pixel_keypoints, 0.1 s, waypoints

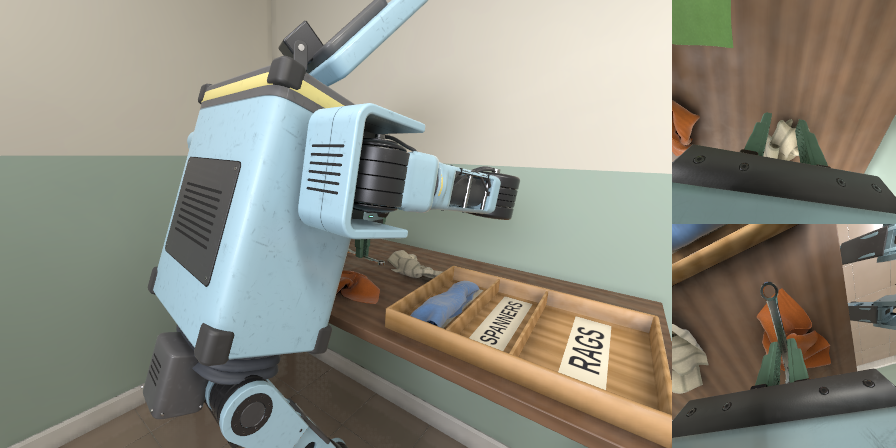R 73 79 912, -3 97 22, -75 12 -65, 12. L 153 12 1206, -3 98 22, 75 -12 65, 35. Base. Camera 1246, 2 -97 -22

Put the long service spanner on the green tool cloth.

R527478500528540496522542504 L542455500545502500535506500 B495545511
